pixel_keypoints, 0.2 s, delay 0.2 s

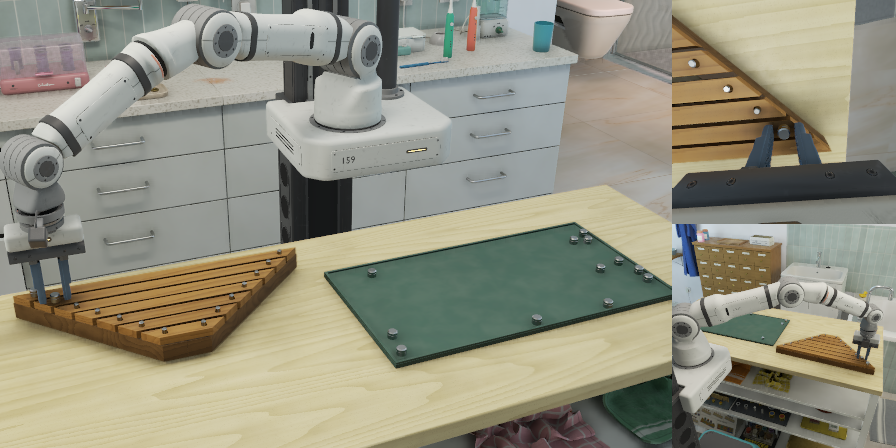R -445 109 1302, -1 89 46, -94 15 -32, 26. Base. Camera 746, 1 -89 -45

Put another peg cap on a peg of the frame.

R227478489
